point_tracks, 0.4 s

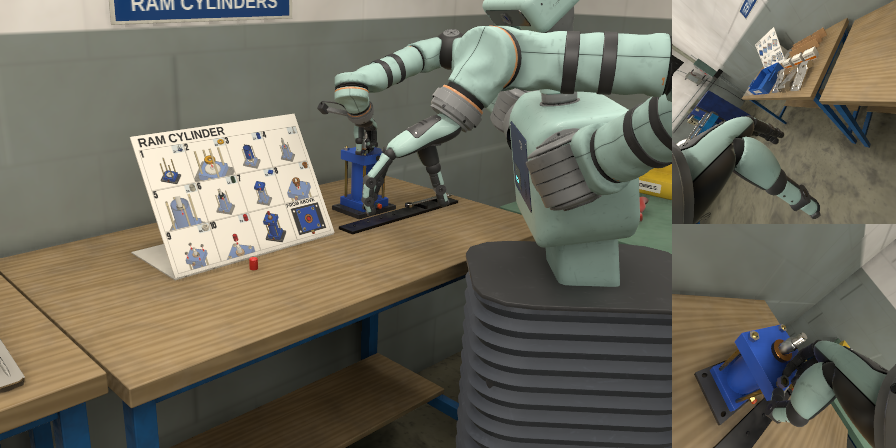R 73 -171 1761, -1 95 33, 52 -27 81, 10, tips 14 23 90, 14 55 92, 6 37 62. L 89 -28 895, -1 94 33, 96 -8 25, 81, tips 13 10 103, 18 -89 104, 3 -90 105. Base. Camera 576, 1 -94 -33
0: (365.5, 105.9, 1.722)
1: (361.4, 155.4, 1.749)
2: (367.2, 153.1, 1.773)
3: (0.014, 0.023, 0.090)
4: (0.014, 0.055, 0.092)
5: (0.006, 0.037, 0.062)
10: (410.2, 105.8, 0.856)
11: (442.6, 198.2, 0.908)
12: (367.7, 203.5, 0.882)
13: (0.013, 0.010, 0.103)
14: (0.018, -0.089, 0.104)
15: (0.003, -0.090, 0.105)
base: (0.000, 0.000, 0.000)

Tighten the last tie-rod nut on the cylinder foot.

0: (366.1, 105.7, 1.722)
1: (361.8, 154.8, 1.753)
2: (368.0, 153.3, 1.770)
3: (0.015, 0.027, 0.090)
4: (0.015, 0.050, 0.092)
5: (0.006, 0.037, 0.061)
10: (410.7, 105.6, 0.856)
11: (443.1, 198.1, 0.908)
12: (368.1, 203.4, 0.882)
